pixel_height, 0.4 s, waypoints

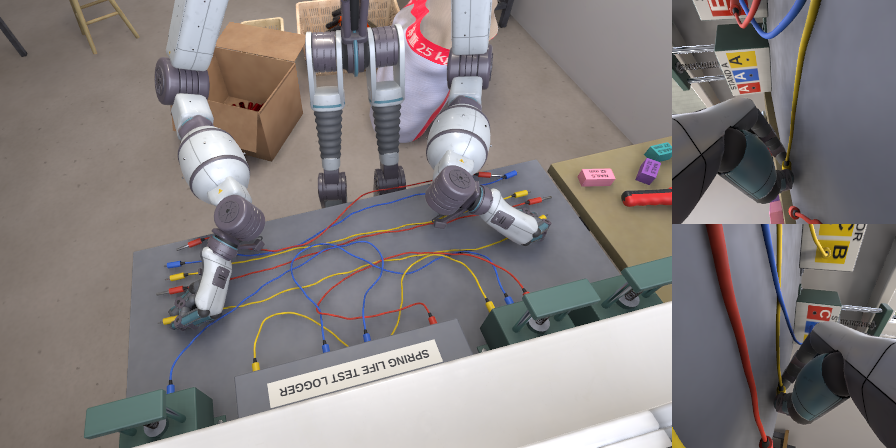R -387 814 334, -83 49 -26, 26 -6 -96, 0, tips 20 45 153, 24 73 156, 9 55 84. L 426 814 553, 75 49 45, -54 6 84, 0, tips 21 -45 151, 24 -74 154, 9 -56 79. Camera 828, -5 82 57, 100 6 0

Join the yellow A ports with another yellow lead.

R174312036500497500500t502511496i503484495m500500495 L539216035500507500500t501495499i502508497m500501500
